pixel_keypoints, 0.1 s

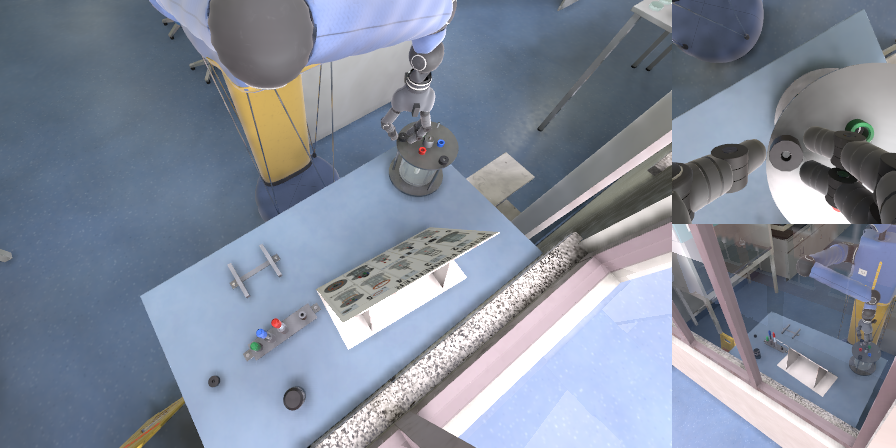R 204 -272 932, 0 42 91, 100 -4 2, 28, tips 0 -26 176, 15 25 178, -15 24 178. Base. Camera 922, 0 -43 -90

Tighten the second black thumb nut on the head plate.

R574320499558370494573361505t500499500i500500500m500501500 B500500500
